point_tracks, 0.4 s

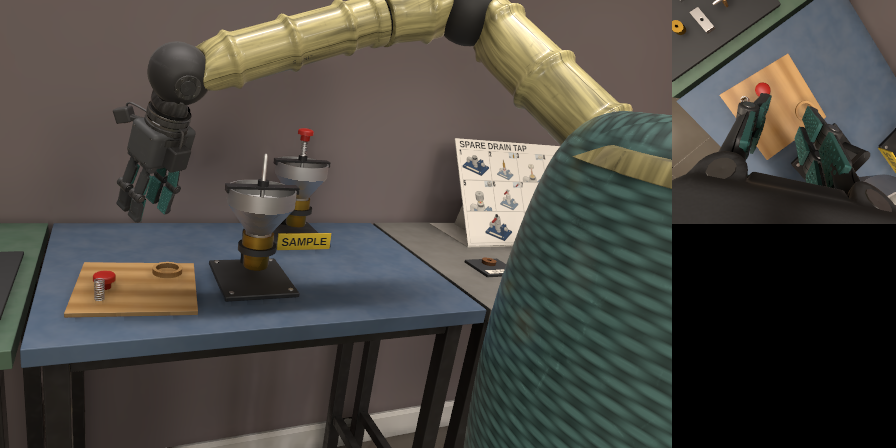R -313 -38 859, -40 76 52, 55 -25 80, 44. Camera 1215, 13 -94 -30
0: (161.2, 138.6, 0.797)
1: (127.8, 204.4, 0.834)
2: (160.5, 195.8, 0.885)

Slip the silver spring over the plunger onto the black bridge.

0: (128.1, 180.6, 0.762)
1: (93.7, 238.9, 0.812)
2: (134.6, 232.9, 0.855)
